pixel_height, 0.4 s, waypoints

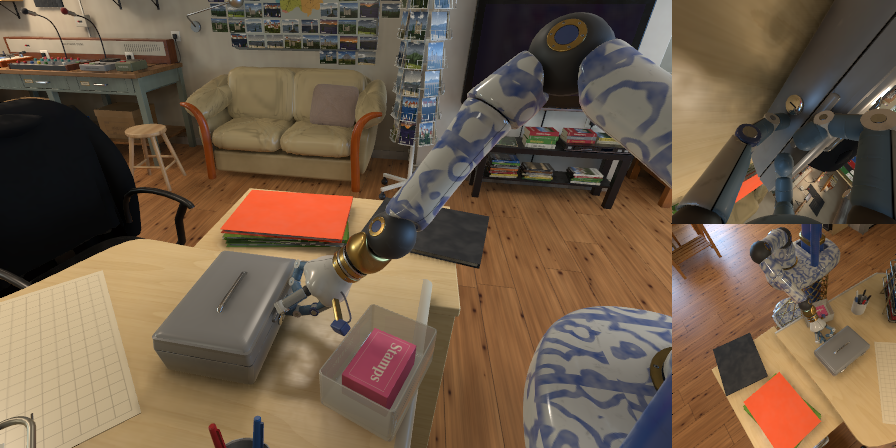R -88 483 518, -69 72 14, -70 -70 14, 10, tips 0 -1 147, 17 9 108, -17 9 108. Camera 524, 0 51 86, 100 0 0

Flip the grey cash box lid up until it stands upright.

R285292076500501501499t500501500i499500500m500500500
